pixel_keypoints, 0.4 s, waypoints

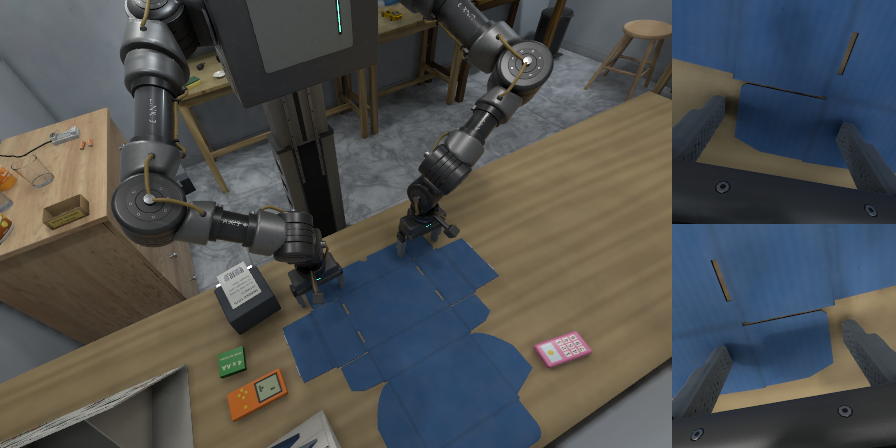R -36 177 835, 15 63 76, -89 43 -17, 99. L 226 58 898, 7 66 75, -90 38 -24, 100. Base. Camera 762, -11 -64 -76

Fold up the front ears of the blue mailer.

R476568510 L586489508562545508598520507 B500500499
